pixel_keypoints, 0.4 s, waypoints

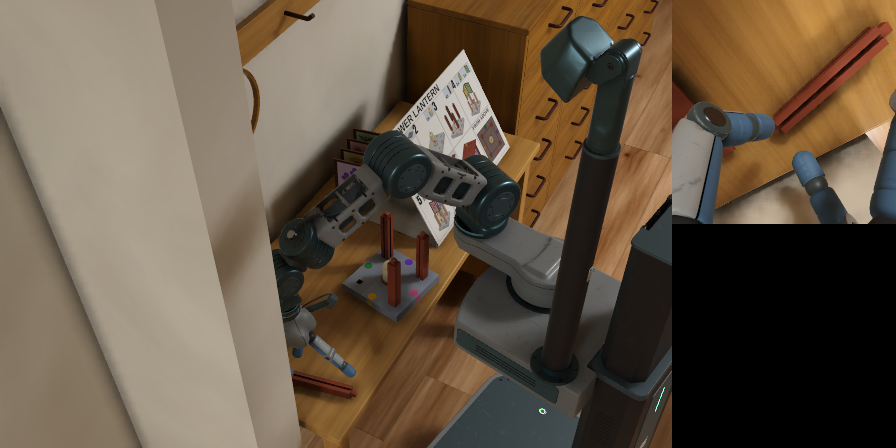R -88 276 1667, 5 71 70, -33 67 -66, 29, tips 0 -24 157, 124 0 139, 0 24 157, -124 0 138. Base. Camera 2224, -6 -71 -70

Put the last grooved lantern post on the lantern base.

R453670522462711520454736522t500500500i499500500m500500500r501500501 B500500500
